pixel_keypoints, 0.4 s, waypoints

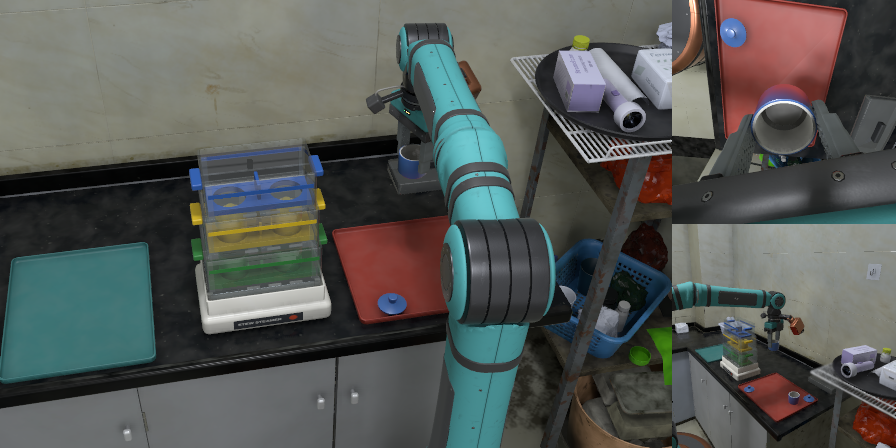R 143 -123 1532, -2 76 65, -53 -56 64, 55. Base. Camera 1893, 2 -76 -65

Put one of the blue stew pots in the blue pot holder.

R518263429523368433506340433 B500500500
